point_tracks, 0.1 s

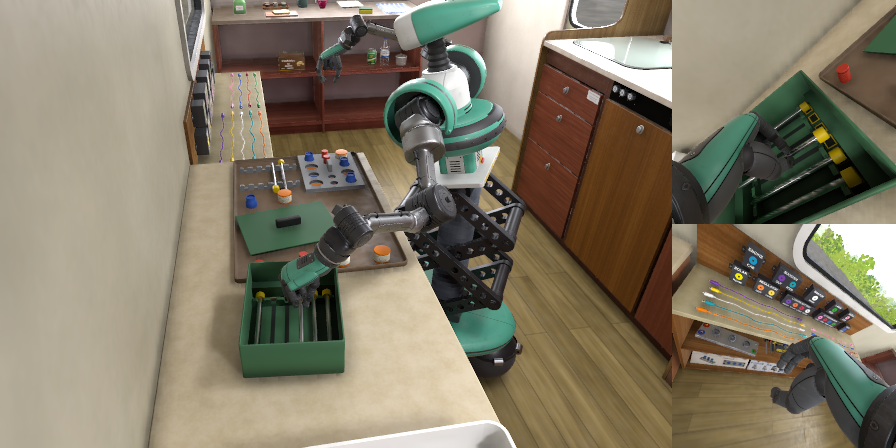R -25 -545 1961, 0 84 54, -97 -14 21, 30, tips 15 25 124, 24 69 125, 7 69 125, -10 40 66, -21 39 60. L -75 164 1089, -1 84 54, 100 -3 6, 0, tips 15 -36 125, 16 -55 126, 7 -45 63, -10 -43 56, -22 -42 51. Base. Camera 779, 0 -84 -54
0: (328.3, 45.4, 1.897)
1: (334.7, 78.7, 1.956)
2: (322.0, 77.6, 1.966)
3: (0.015, 0.025, 0.124)
4: (0.024, 0.069, 0.125)
5: (0.007, 0.069, 0.125)
6: (-0.010, 0.040, 0.066)
7: (-0.021, 0.039, 0.060)
10: (297.6, 254.9, 1.024)
11: (303.9, 301.1, 1.090)
12: (294.3, 301.4, 1.088)
13: (0.015, -0.036, 0.125)
14: (0.016, -0.055, 0.126)
15: (0.007, -0.045, 0.063)
16: (-0.010, -0.043, 0.056)
17: (-0.022, -0.042, 0.051)
base: (0.000, 0.000, 0.000)

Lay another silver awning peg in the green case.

0: (328.3, 45.4, 1.897)
1: (334.7, 78.7, 1.956)
2: (322.0, 77.7, 1.966)
3: (0.015, 0.024, 0.124)
10: (297.0, 254.8, 1.024)
11: (303.6, 301.0, 1.090)
12: (294.0, 301.4, 1.088)
13: (0.017, -0.046, 0.122)
14: (0.018, -0.045, 0.122)
16: (-0.010, -0.042, 0.056)
